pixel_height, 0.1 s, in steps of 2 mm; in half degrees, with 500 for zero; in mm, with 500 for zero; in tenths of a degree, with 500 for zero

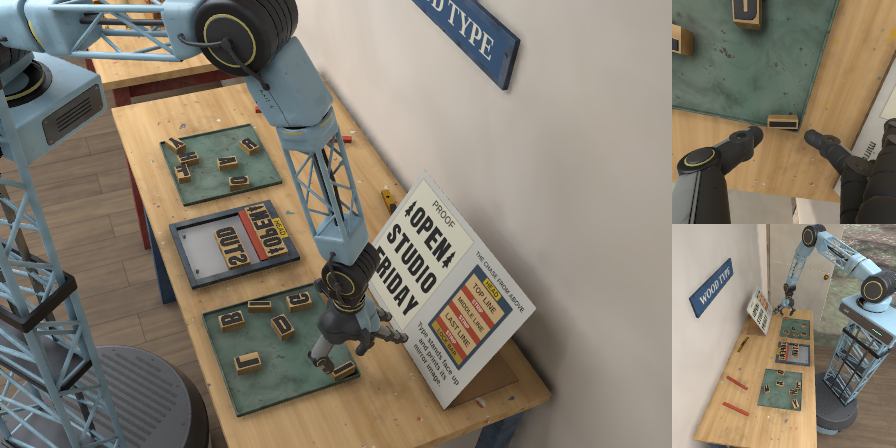R 84 1208 832, 3 100 2, 84 -3 54, 55, tips 0 -40 176, 30 125 157, 0 38 178, -30 122 159. Base. Camera 2139, 4 71 71, 100 -5 0

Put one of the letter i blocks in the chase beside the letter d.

R343359458500499500501t500499500i500501500m500500500r500503497 B500500500
